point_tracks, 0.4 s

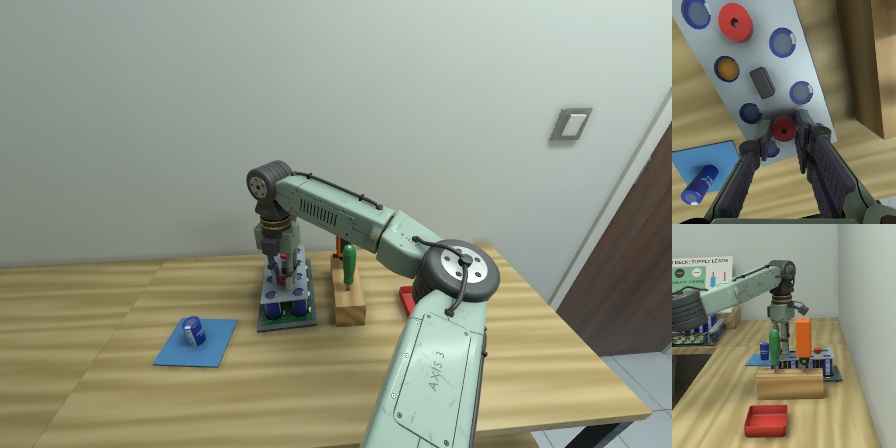R -126 129 653, 0 86 51, 97 13 -22, 26. Base. Camera 553, 0 -85 -52
0: (277.1, 234.7, 0.592)
1: (273.6, 275.2, 0.658)
2: (291.5, 278.5, 0.648)
base: (0.000, 0.000, 0.000)

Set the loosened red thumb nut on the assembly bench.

0: (277.2, 233.4, 0.592)
1: (275.4, 278.1, 0.646)
2: (289.8, 272.4, 0.663)
